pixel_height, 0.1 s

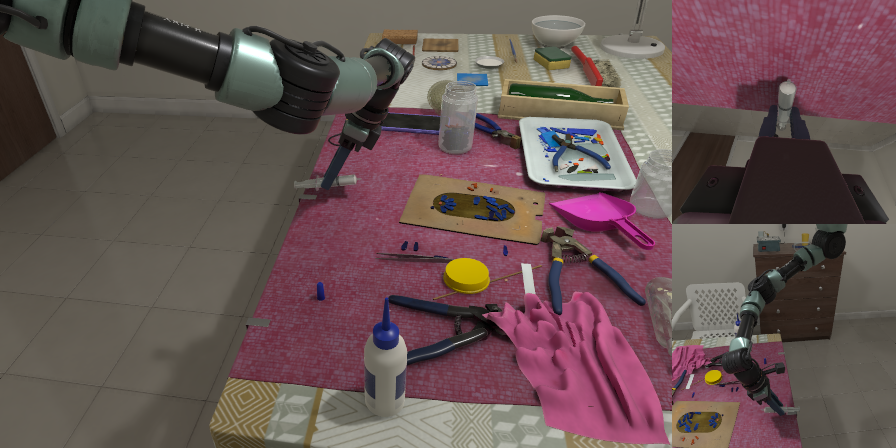R -36 510 825, -45 89 7, -16 0 -99, 17. Camera 550, -3 60 80, 100 4 0

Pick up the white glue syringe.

R327173050497500483483
